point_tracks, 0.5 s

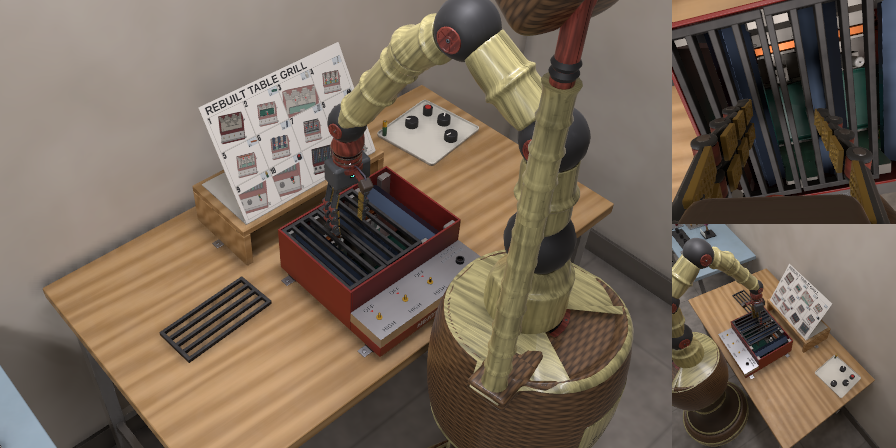R 26 -14 1881, 1 70 71, 86 -37 36, 64. Base. Camera 1503, 0 -71 -70
0: (346.4, 178.0, 1.795)
1: (330.8, 223.6, 1.866)
2: (361.9, 210.1, 1.896)
base: (0.000, 0.000, 0.000)

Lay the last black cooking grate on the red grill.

0: (286.6, 199.7, 1.760)
1: (270.7, 239.1, 1.844)
2: (307.9, 238.0, 1.845)
